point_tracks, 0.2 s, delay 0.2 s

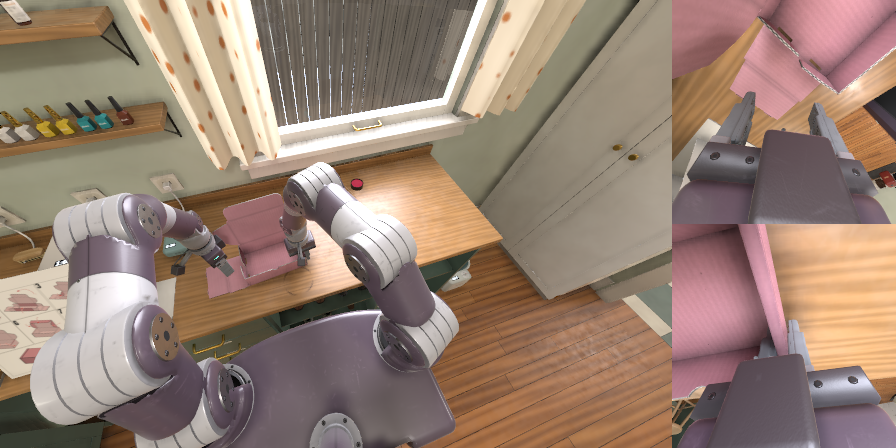R -118 120 883, 4 57 82, 92 -33 19, 14. L -374 132 772, 0 57 82, 79 51 -35, 71. Base. Camera 813, 0 -58 -81
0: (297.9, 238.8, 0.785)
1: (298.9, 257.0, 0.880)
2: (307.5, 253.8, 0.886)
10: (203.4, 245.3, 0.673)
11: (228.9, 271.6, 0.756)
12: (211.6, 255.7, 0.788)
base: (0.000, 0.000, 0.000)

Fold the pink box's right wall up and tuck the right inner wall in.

0: (303.2, 237.4, 0.789)
1: (305.5, 255.1, 0.886)
2: (311.8, 252.7, 0.890)
10: (195.6, 250.5, 0.668)
11: (225.3, 273.2, 0.756)
12: (201.7, 263.9, 0.775)
